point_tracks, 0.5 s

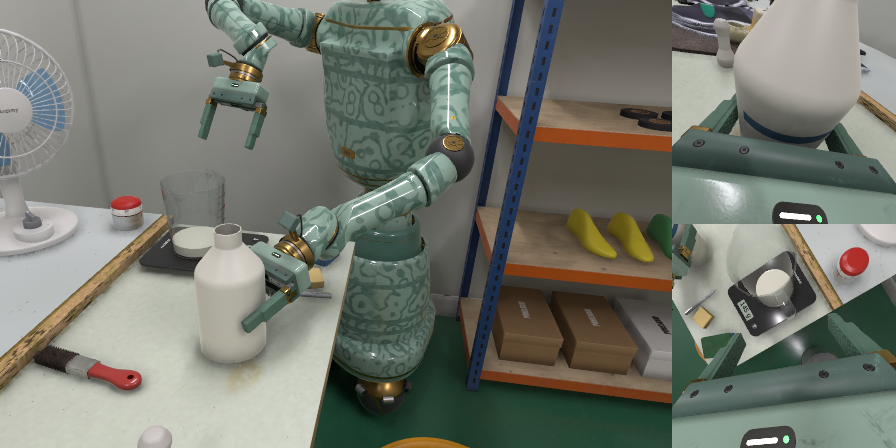R -229 -180 1016, -28 96 -5, -89 -24 38, 110. L -159 123 715, -65 51 -56, -75 -30 59, 95. Camera 495, 4 -90 -43
0: (242.0, 83.0, 1.023)
1: (251.0, 142.5, 0.992)
2: (201.0, 131.8, 1.041)
10: (284.6, 261.0, 0.781)
11: (203.8, 291.4, 0.749)
12: (251.9, 323.1, 0.680)

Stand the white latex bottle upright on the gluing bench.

0: (242.3, 82.0, 1.023)
1: (251.2, 141.4, 0.992)
2: (201.2, 130.8, 1.042)
10: (288.5, 259.5, 0.788)
11: (205.7, 287.7, 0.759)
12: (260.1, 323.1, 0.682)
